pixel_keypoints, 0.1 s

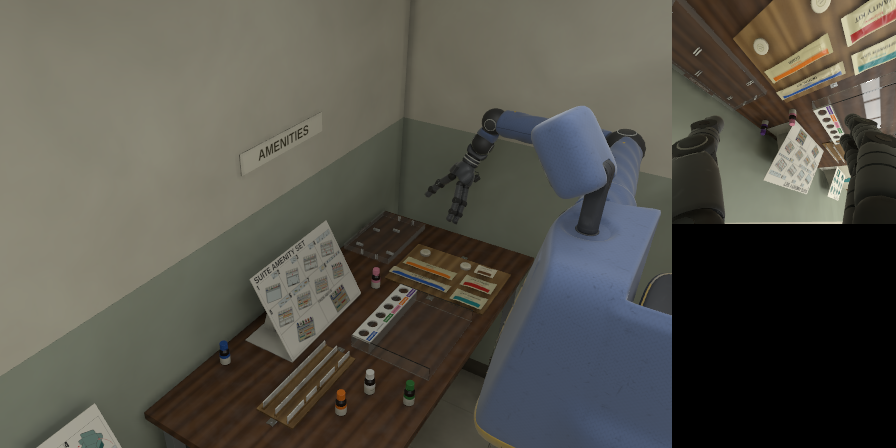R 383 -70 2239, -50 81 31, 35 52 -78, 152, tips 0 -92 177, 15 90 178, -15 90 178. Base. Camera 1365, 0 -86 -52

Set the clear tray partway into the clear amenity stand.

R616435503586460502611495504t500500500i500500500 B500500500
